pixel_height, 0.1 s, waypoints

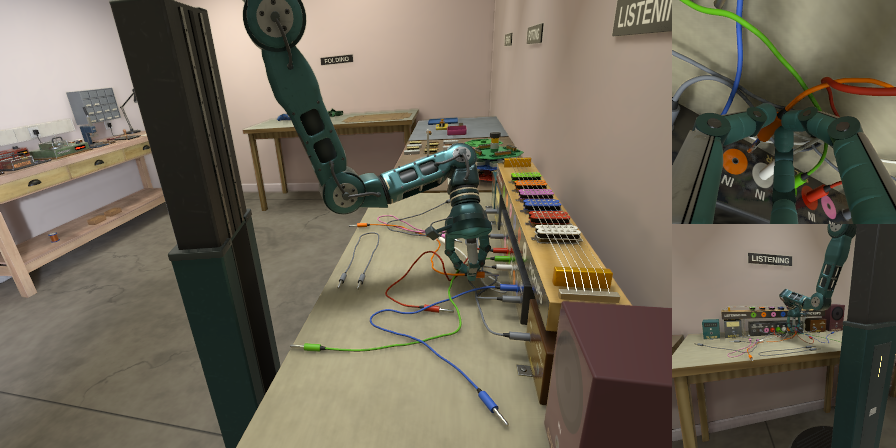R 256 455 767, 7 100 -2, 12 1 99, 6, tips 0 -17 153, 6 3 149, -8 5 150. Base. Camera 505, -4 38 92, 100 10 0

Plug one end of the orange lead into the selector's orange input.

R482270051500500500499t500523487i484490487m520488485 B500500500
